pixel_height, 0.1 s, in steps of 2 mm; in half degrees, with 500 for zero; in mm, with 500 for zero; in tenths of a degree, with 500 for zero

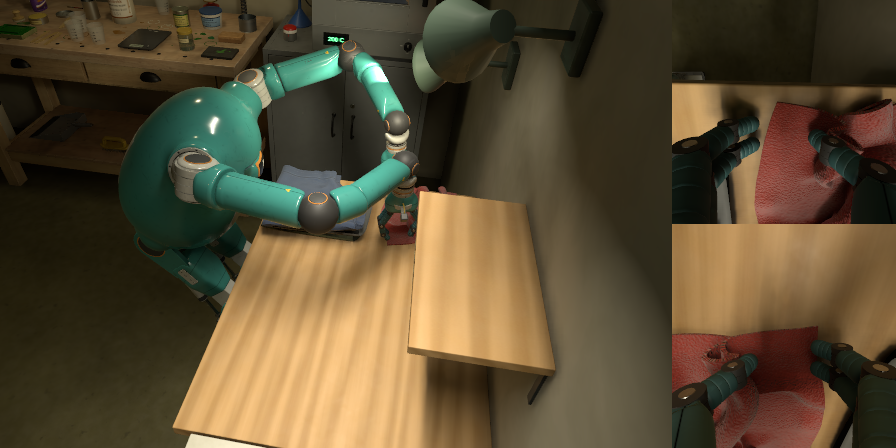R 206 958 1049, 4 100 -1, -100 4 -4, 51, tips 0 -35 145, 12 34 147, -12 34 146. L 213 959 1252, 8 100 -3, 98 -8 -19, 47, tips 0 33 146, 12 -32 147, -12 -32 147. Base. Camera 1783, 2 66 75, 100 -3 0

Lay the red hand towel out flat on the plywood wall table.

R398232412500500502501t500499500i500500500m500500500 L395189412501507501492t500495499i500505499m500505499 B500500500
